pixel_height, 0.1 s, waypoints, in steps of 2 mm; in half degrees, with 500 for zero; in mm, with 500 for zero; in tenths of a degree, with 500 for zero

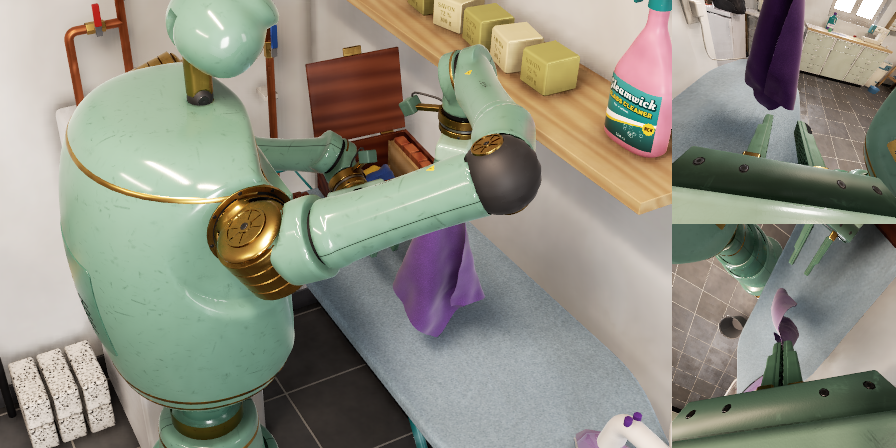R 167 822 1230, -6 100 2, 31 0 95, 2. L 70 990 1332, 41 37 -83, -89 0 -45, 31. Base. Camera 2016, -1 58 82, 100 1 0

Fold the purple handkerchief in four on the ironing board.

R450193598500474499502 L384244514499504500500
